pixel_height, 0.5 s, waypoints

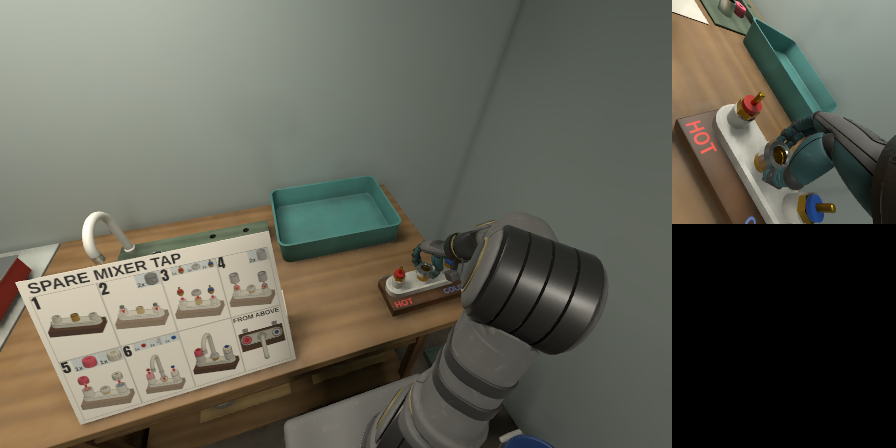R 226 570 449, 1 100 1, -55 0 83, 35, tips 12 14 104, 20 62 106, 6 61 105. Base. Camera 656, 0 68 73, 100 0 0

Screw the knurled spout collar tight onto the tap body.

R424267086500588499485t504524495i499490498m500490497 B500500500
